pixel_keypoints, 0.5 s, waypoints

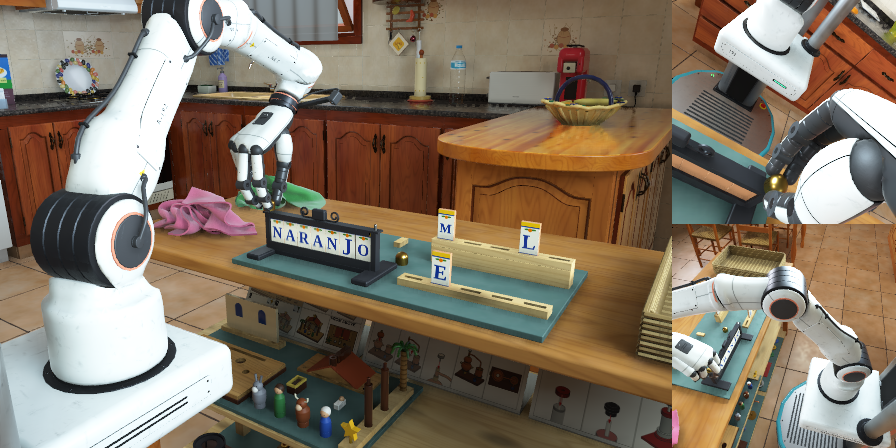R -141 -53 1209, 3 96 28, -62 23 -75, 16, tips 21 46 176, 34 82 178, 9 84 178, -14 61 80, -31 59 72. Camera 425, -1 -96 -29

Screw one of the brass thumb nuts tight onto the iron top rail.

R430376499436460494427462508t502512497i499494498m500495498r500500500l501500501
